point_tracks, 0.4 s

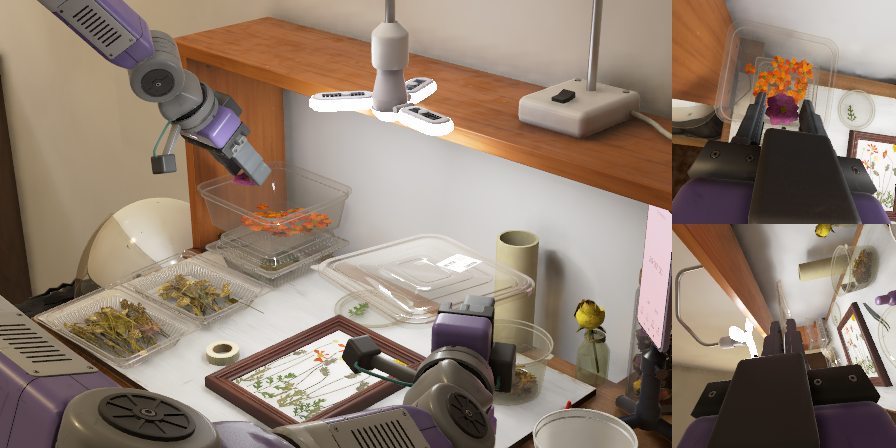R 138 88 1087, 26 -38 89, 1 92 39, 8. L -124 -78 1564, 47 54 70, 68 28 -67, 44. Camera 735, -2 -91 -41
0: (457.0, 374.8, 0.980)
1: (477.7, 300.4, 1.082)
2: (476.7, 325.9, 1.092)
10: (198.7, 115.0, 1.480)
11: (261.0, 173.0, 1.542)
12: (232.0, 161.4, 1.585)

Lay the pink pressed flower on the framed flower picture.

0: (456.9, 374.8, 0.980)
1: (477.6, 304.0, 1.083)
2: (476.8, 322.3, 1.091)
10: (201.5, 124.9, 1.445)
11: (265.0, 183.7, 1.507)
12: (235.5, 171.7, 1.551)
